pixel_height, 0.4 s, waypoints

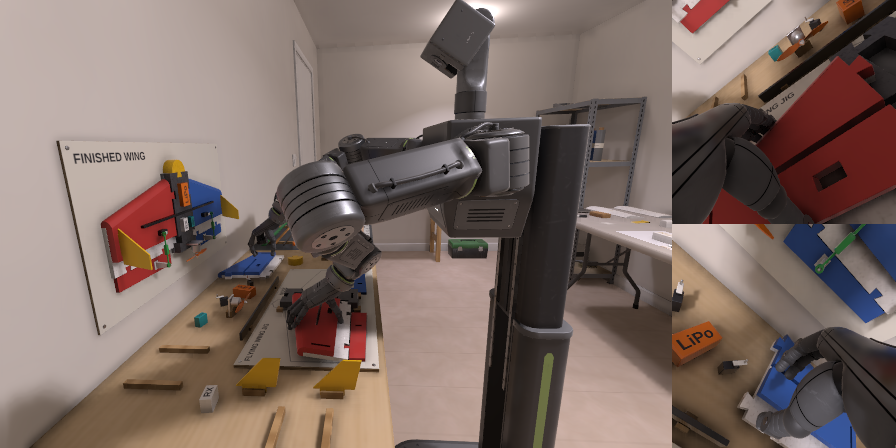R -241 322 1006, 0 100 0, -99 0 11, 43, tips 13 11 105, 20 67 105, 5 67 106, -8 34 55, -18 33 50. L -58 390 688, -3 100 9, 100 3 3, 81, tips 12 18 100, 17 -96 101, 3 -95 102, -10 -96 99, -23 -87 86. Base. Camera 426, -1 23 97, 100 3 0

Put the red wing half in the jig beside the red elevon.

R263252103500500500501i500500500m500500500r500500500l500500500 L314322032t498504497i500496497m500495497r500495497l500497498 B500500500
